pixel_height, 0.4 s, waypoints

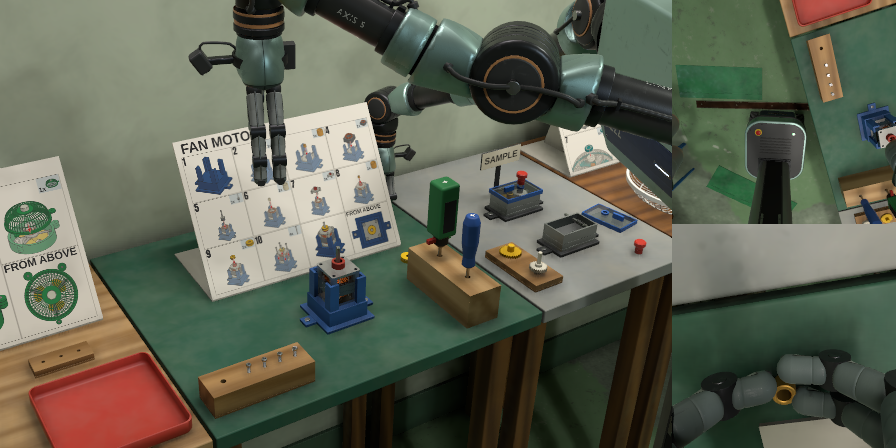R 98 957 1781, -6 100 -5, 43 -2 -90, 4, tips 0 -13 129, 12 5 128, -12 12 131. L -87 477 1039, 0 100 1, -20 -1 98, 126, tips 0 75 145, 12 -74 147, -12 -74 147. Base. Camera 964, 1 49 87, 100 -1 0

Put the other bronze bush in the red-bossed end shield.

R374193035500500500496t500506497i500498500m500491496 L261145487 B500500500
